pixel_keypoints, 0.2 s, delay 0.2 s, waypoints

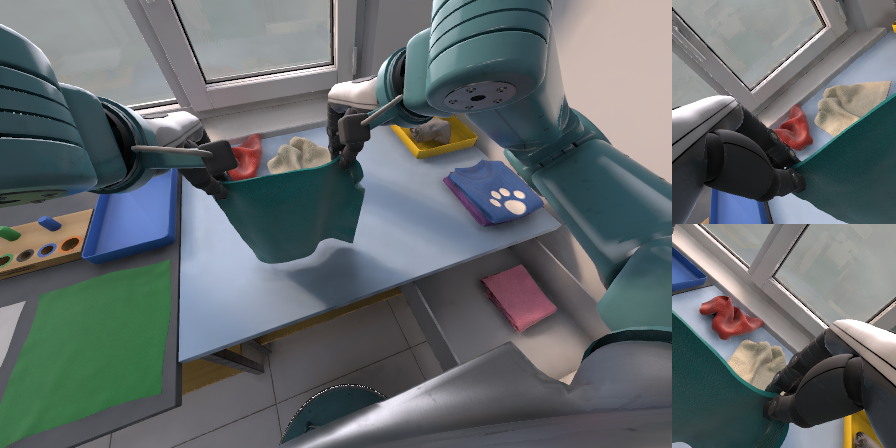R 8 -100 360, -15 50 85, -41 -82 40, 0, tips 14 37 126, 21 52 126, 3 50 126. L -157 -51 325, 7 44 90, 26 86 -44, 0, tips 16 -39 125, 22 -53 126, 4 -51 126. Base. Head -20 54. Camera 1204, 0 -58 -81

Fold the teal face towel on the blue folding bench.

R526269499509403499503389499t503518493i499488495m502494496 L312326495381452496380434496t501482494i498513495m501505497 B500500500 E503498
